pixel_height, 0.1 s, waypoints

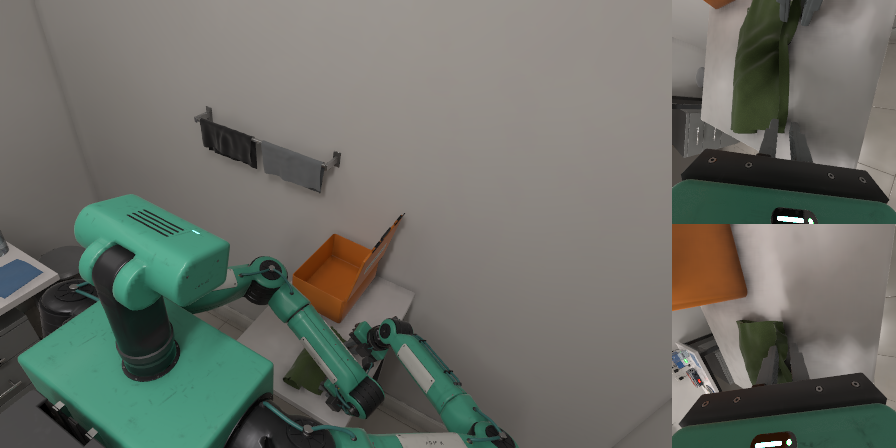R 146 1034 723, -51 81 29, 71 59 -39, 17. L 80 1037 584, -37 78 50, 70 59 -40, 17. Base. Camera 1063, 6 61 79, 99 -10 0

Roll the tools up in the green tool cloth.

R348345038499500498519 L319383044499500499503 B500500500
